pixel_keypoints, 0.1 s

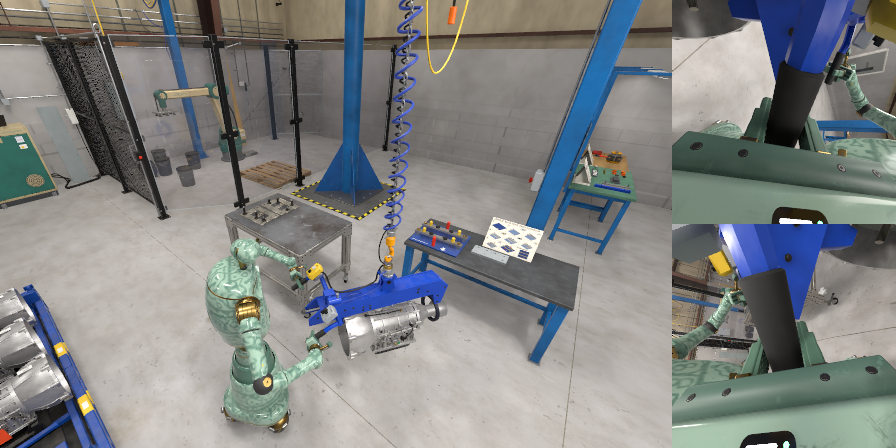R -124 645 1683, -8 -25 96, 54 80 26, 33. L -241 444 2029, 44 75 -49, -29 -40 -87, 33. Base. Camera 1616, 0 -86 -50

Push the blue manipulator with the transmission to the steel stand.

R479684501477661503480665498 L459570500464591507466593493 B505494506
